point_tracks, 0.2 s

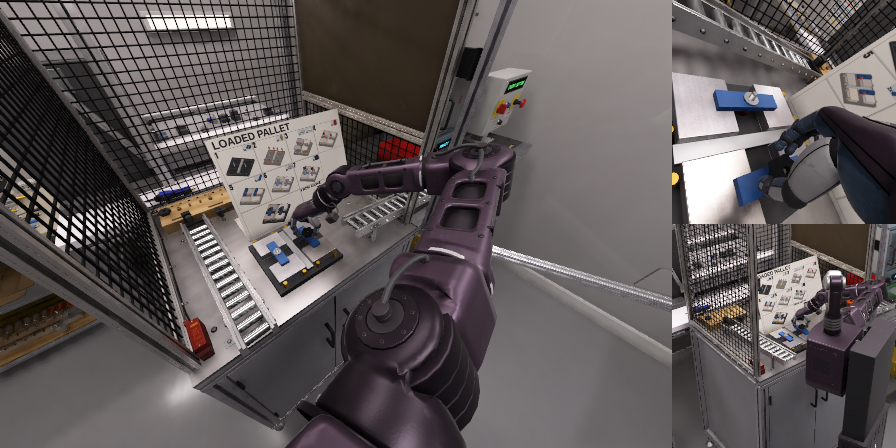R -84 27 635, -1 74 68, -98 -15 15, 34, tips 17 18 103, 19 62 106, 6 66 105, -8 34 54, -18 34 47. Base. Head -60 43. Camera 516, 0 -73 -68
0: (301.6, 198.1, 0.554)
1: (314.5, 233.9, 0.631)
2: (296.3, 231.0, 0.639)
3: (0.017, 0.018, 0.103)
4: (0.019, 0.062, 0.106)
5: (0.006, 0.066, 0.105)
6: (-0.008, 0.034, 0.054)
7: (-0.018, 0.034, 0.047)
base: (0.000, 0.000, 0.000)
head: (-1.050, 0.751)

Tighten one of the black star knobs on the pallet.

0: (302.0, 197.9, 0.556)
1: (317.6, 234.1, 0.632)
2: (294.1, 230.3, 0.642)
3: (0.010, 0.006, 0.104)
4: (0.020, 0.067, 0.106)
5: (0.005, 0.067, 0.105)
6: (-0.008, 0.034, 0.056)
7: (-0.018, 0.034, 0.048)
